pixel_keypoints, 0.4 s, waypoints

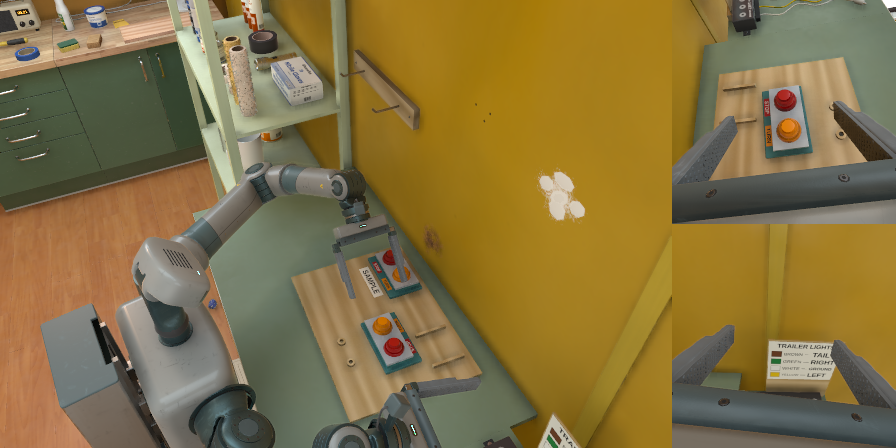R 247 315 870, 93 -2 38, 29 67 -68, 128. L 103 152 1359, 28 96 -1, -93 27 -23, 128. Base. Camera 2064, -5 -73 -68

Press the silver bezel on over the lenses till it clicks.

R590813499633735499678859499 L527518501512599502566574502 B500501500
